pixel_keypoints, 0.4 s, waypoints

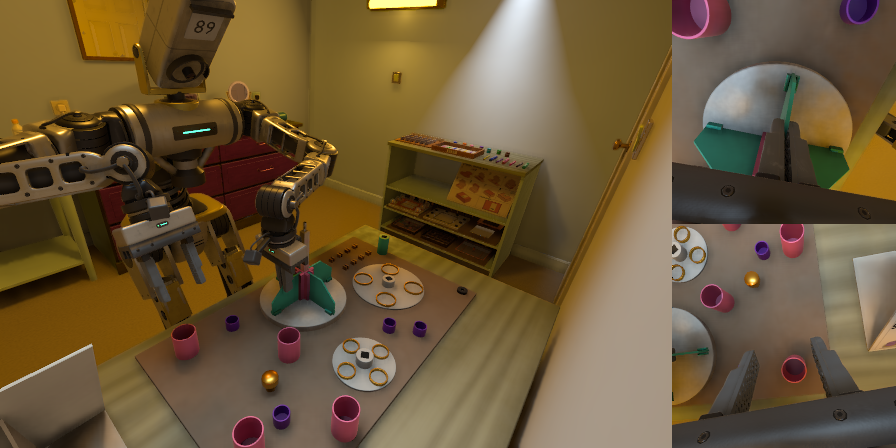R -258 103 546, 29 94 20, -59 34 -73, 53. L -112 136 731, 2 85 52, -75 -34 57, 2. Base. Camera 547, 6 -89 -46

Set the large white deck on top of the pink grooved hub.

R317489500 L444520497444581503455592492 B500500500
